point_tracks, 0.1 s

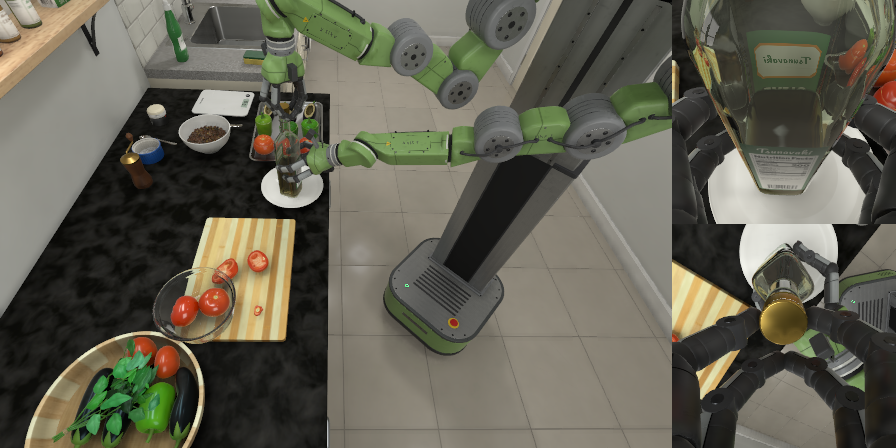R -123 -281 833, -4 62 78, 81 -44 38, 26, tips 18 -21 146, 18 21 146, -18 5 146, -18 -5 146. L -141 -179 986, -86 5 50, 30 -74 60, 60, tips 19 38 146, 18 -37 146, -18 -38 146, -18 38 146. Camera 791, 4 -62 -79
0: (281.6, 62.7, 0.739)
1: (277.8, 113.4, 0.824)
2: (294.0, 107.7, 0.842)
3: (0.018, -0.021, 0.146)
4: (0.018, 0.021, 0.146)
5: (-0.018, 0.005, 0.146)
6: (-0.018, -0.005, 0.146)
10: (321.5, 156.5, 0.926)
11: (292.4, 154.3, 1.010)
12: (281.9, 171.3, 0.963)
13: (0.019, 0.038, 0.146)
14: (0.018, -0.037, 0.146)
15: (-0.018, -0.038, 0.146)
16: (-0.018, 0.038, 0.146)

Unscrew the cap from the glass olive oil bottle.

0: (280.3, 58.4, 0.728)
1: (278.6, 108.8, 0.817)
2: (290.4, 106.0, 0.827)
3: (0.018, -0.008, 0.142)
4: (0.020, 0.004, 0.140)
5: (-0.018, -0.011, 0.137)
6: (-0.018, 0.011, 0.137)
10: (322.9, 156.3, 0.925)
11: (294.3, 153.0, 1.012)
12: (282.4, 172.4, 0.958)
13: (0.019, 0.046, 0.146)
14: (0.018, -0.046, 0.146)
15: (-0.018, -0.046, 0.146)
16: (-0.018, 0.047, 0.146)
